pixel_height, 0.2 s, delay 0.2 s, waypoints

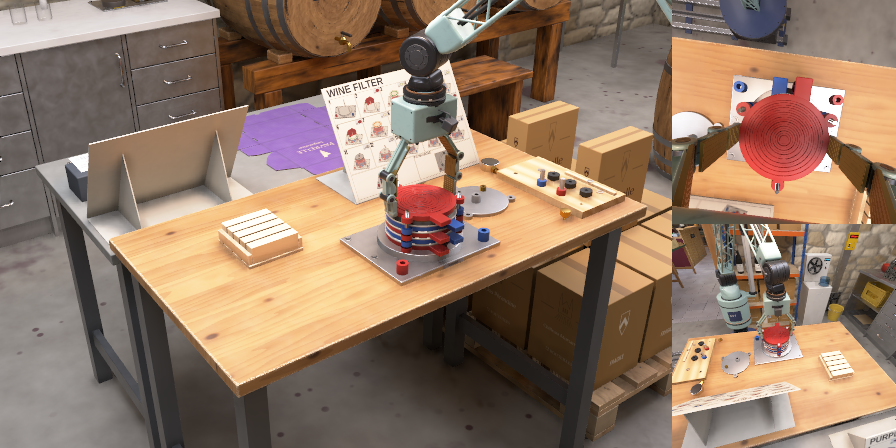R 172 805 1557, 0 100 0, -83 0 -56, 155. Camera 899, -1 48 88, 100 2 0

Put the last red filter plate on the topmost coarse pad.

R420204082500499500485
